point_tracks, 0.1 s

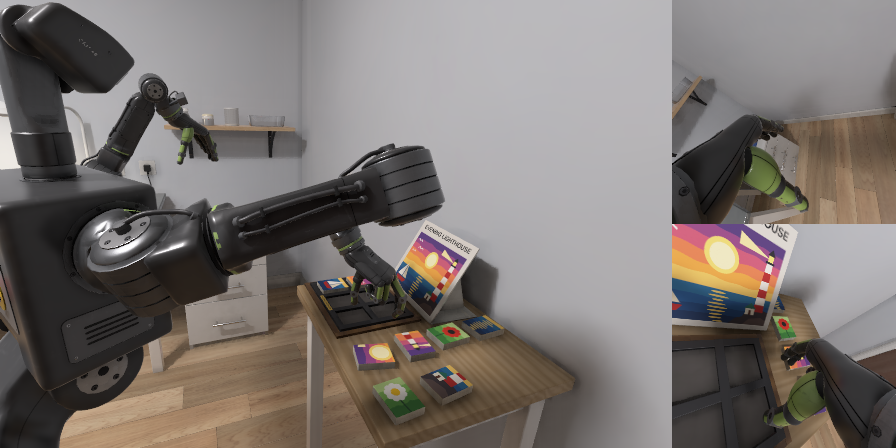R 85 177 746, -4 95 31, 92 16 -37, 80, tips 15 0 125, 24 94 126, 7 94 125, -10 40 65, -21 39 59. L -422 -199 1045, -3 95 30, -59 23 -78, 96, tips 15 12 123, 21 -106 124, 4 -106 125, -13 -107 122, -28 -104 102. Base. Camera 447, 3 -95 -30
0: (378.6, 253.1, 0.709)
1: (352.8, 298.2, 0.764)
2: (396.4, 309.6, 0.728)
3: (0.015, 0.000, 0.125)
4: (0.024, 0.094, 0.126)
5: (0.007, 0.094, 0.125)
6: (-0.010, 0.040, 0.065)
7: (-0.021, 0.039, 0.059)
10: (193.6, 117.1, 1.009)
11: (179.4, 159.6, 1.000)
12: (213.7, 156.7, 1.090)
13: (0.015, 0.012, 0.123)
14: (0.021, -0.106, 0.124)
15: (0.004, -0.106, 0.125)
16: (-0.013, -0.107, 0.122)
17: (-0.028, -0.104, 0.102)
base: (0.000, 0.000, 0.000)

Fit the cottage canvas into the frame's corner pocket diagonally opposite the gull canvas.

0: (394.4, 262.5, 0.666)
1: (364.7, 312.2, 0.712)
2: (413.3, 319.1, 0.695)
3: (0.015, -0.001, 0.125)
6: (-0.010, 0.040, 0.066)
10: (193.6, 117.1, 1.009)
11: (179.4, 159.6, 1.000)
12: (213.6, 156.6, 1.090)
